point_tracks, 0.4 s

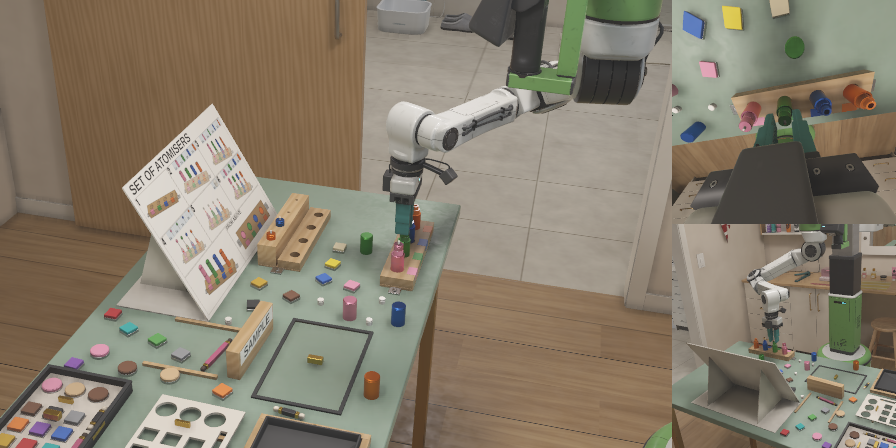R 140 1 1847, -2 87 49, 26 -47 84, 24. Base. Camera 1804, 2 -87 -49
0: (406.1, 171.2, 1.788)
1: (400.8, 228.9, 1.828)
2: (405.0, 218.7, 1.866)
base: (0.000, 0.000, 0.000)

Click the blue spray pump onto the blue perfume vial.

0: (394.3, 160.5, 1.784)
1: (389.0, 218.9, 1.823)
2: (393.7, 208.2, 1.863)
